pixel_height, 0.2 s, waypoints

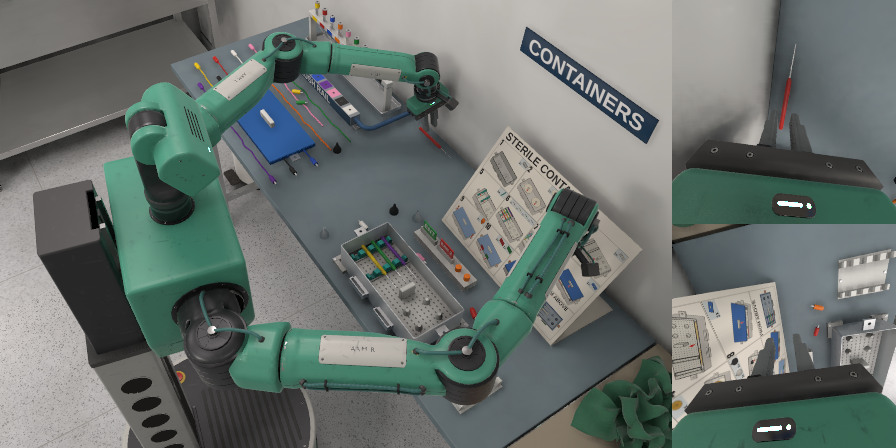R 435 1088 751, 0 100 0, -85 0 -52, 27. L 270 1212 1360, 18 98 10, -84 20 -50, 18. Base. Camera 1274, 0 77 63, 100 0 0

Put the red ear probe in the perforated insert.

R542275186 L429126052500499500500 B500500500
